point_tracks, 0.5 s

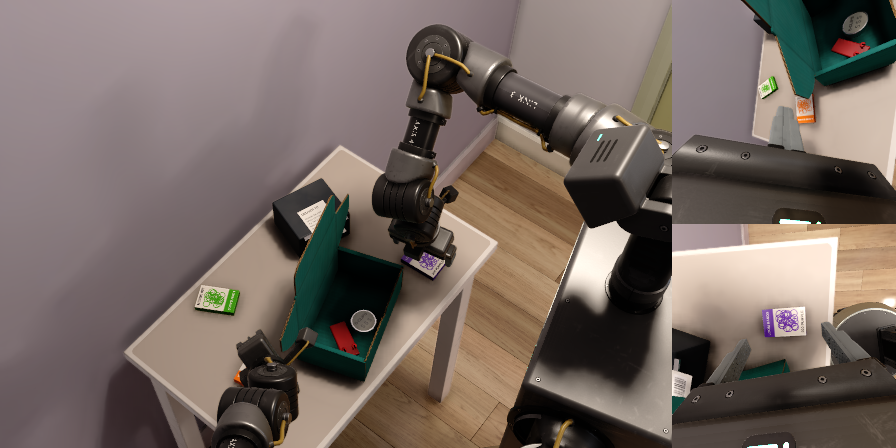R 170 49 1768, 13 30 94, 89 40 -25, 100. L -121 210 1531, -14 -19 97, 53 81 23, 0. Base. Camera 1558, -1 -57 -82
0: (420.0, 229.8, 1.655)
1: (394.6, 235.7, 1.783)
2: (450.6, 260.5, 1.753)
10: (268.3, 372.8, 1.414)
11: (266.6, 352.6, 1.533)
12: (260.0, 343.4, 1.529)
base: (0.000, 0.000, 0.000)

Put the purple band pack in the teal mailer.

0: (415.7, 234.8, 1.686)
1: (396.2, 238.3, 1.817)
2: (447.8, 267.5, 1.779)
10: (268.1, 373.0, 1.414)
11: (266.4, 352.7, 1.533)
12: (259.8, 343.4, 1.529)
